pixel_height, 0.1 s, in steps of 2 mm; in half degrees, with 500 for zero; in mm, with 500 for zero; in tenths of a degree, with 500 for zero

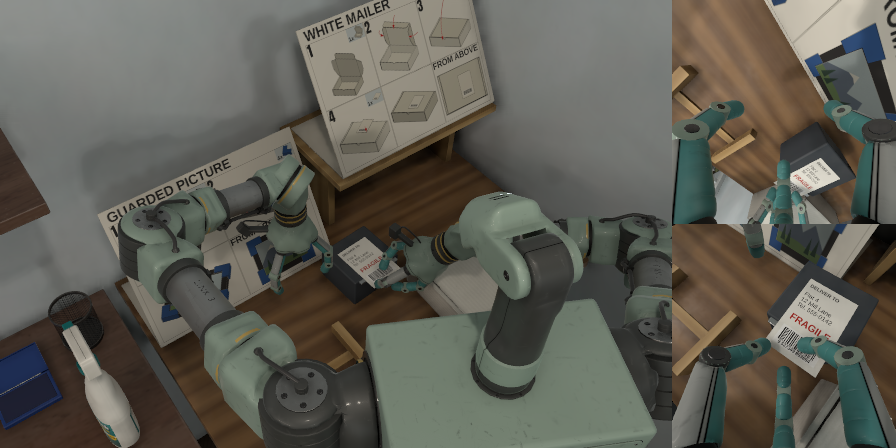R 100 1111 846, -62 77 17, 59 32 74, 36, tips 0 -26 146, 23 13 147, -23 13 147. L -86 1077 847, 0 100 0, -51 0 86, 100, tips 0 58 147, 50 -29 147, -50 -29 147. Base. Camera 2056, 0 75 67, 100 0 0

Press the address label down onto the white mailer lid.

R384274472500500500501t500500500i500500500m500500500 L294266490500500500501t500500500i501499500m500499500 B500500500
